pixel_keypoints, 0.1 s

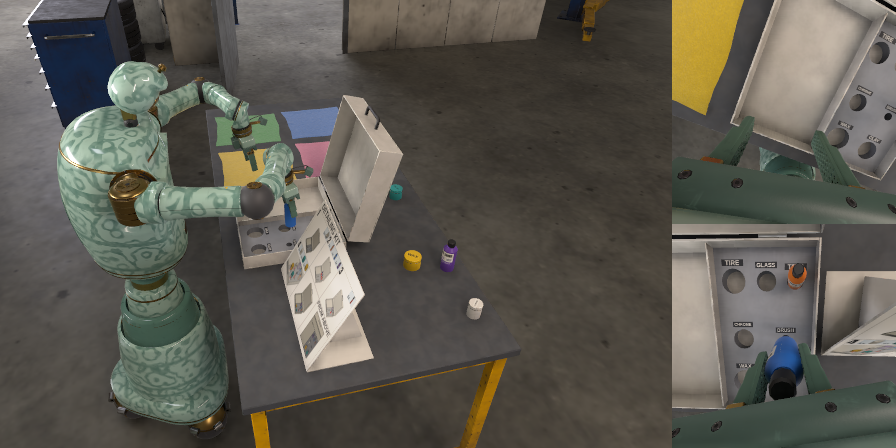R -148 -46 1657, 13 74 66, 46 54 -70, 36. L -308 -224 1821, 11 75 65, 42 56 -72, 70. Base. Camera 1160, 1 -79 -61

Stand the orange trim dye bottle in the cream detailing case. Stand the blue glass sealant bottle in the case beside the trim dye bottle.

R459434521463470518469481523 L407364500418416500411398500 B500500500
